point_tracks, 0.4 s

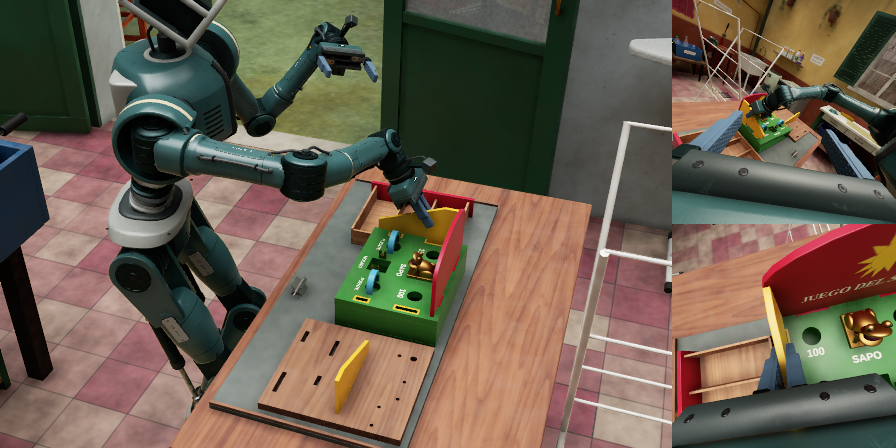R 211 -8 1927, 51 79 33, -34 54 -77, 7. L 37 -362 2061, 27 60 -75, -93 -3 -36, 110. Base. Camera 2034, 0 -82 -57
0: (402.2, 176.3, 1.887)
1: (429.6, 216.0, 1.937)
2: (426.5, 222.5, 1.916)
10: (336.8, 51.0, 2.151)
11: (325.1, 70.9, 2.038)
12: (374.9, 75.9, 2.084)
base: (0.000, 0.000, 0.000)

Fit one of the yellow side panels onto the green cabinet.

0: (402.0, 180.3, 1.893)
1: (428.9, 220.7, 1.940)
2: (426.6, 225.4, 1.925)
10: (336.8, 51.0, 2.151)
11: (325.1, 70.8, 2.038)
12: (374.8, 75.9, 2.085)
